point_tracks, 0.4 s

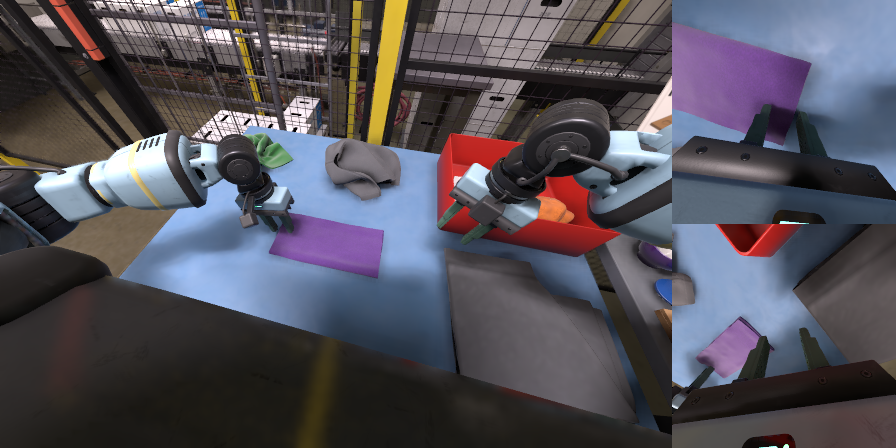R 232 11 436, -17 54 83, 77 60 -23, 43. L -138 7 571, 19 60 78, -96 -6 27, 37. Base. Head 14 54. Camera 500, 0 -58 -81
0: (503.4, 187.3, 0.337)
1: (440.3, 218.8, 0.443)
2: (469.0, 238.4, 0.429)
10: (259.6, 192.7, 0.477)
11: (270.8, 225.3, 0.578)
12: (290.7, 226.6, 0.563)
base: (0.000, 0.000, 0.000)
head: (0.251, 0.951)

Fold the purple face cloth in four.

0: (503.3, 187.4, 0.337)
1: (440.2, 218.9, 0.443)
2: (468.9, 238.5, 0.429)
10: (260.8, 197.1, 0.488)
11: (273.1, 228.3, 0.588)
12: (289.8, 229.5, 0.575)
